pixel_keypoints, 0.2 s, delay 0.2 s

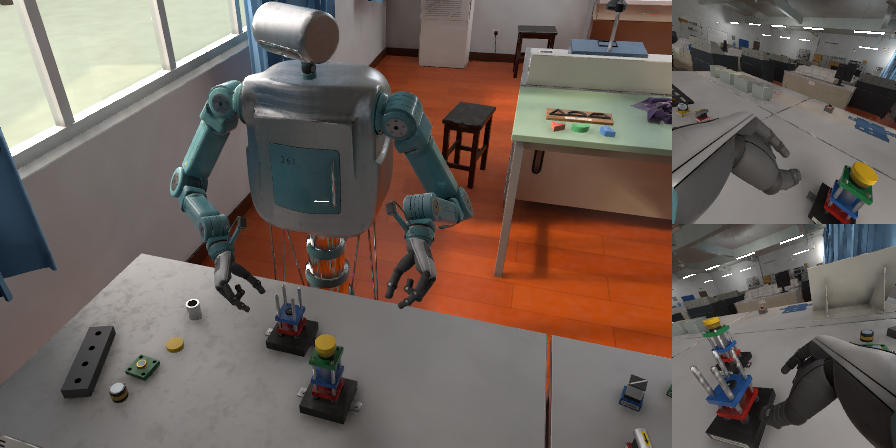R -206 184 1312, 75 66 4, -41 51 -76, 37, tips 15 11 125, 15 81 126, 6 44 73. L 128 156 1122, -62 79 -4, -59 -43 69, 11, tips 15 -28 124, 15 -66 125, 6 -44 74. Base. Camera 1770, -4 -83 -55

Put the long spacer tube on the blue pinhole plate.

R352550544390595527377608538t500505499i500493499m500500500 L594542500553602502565615498t500500500i500500500m500500500 B500500500
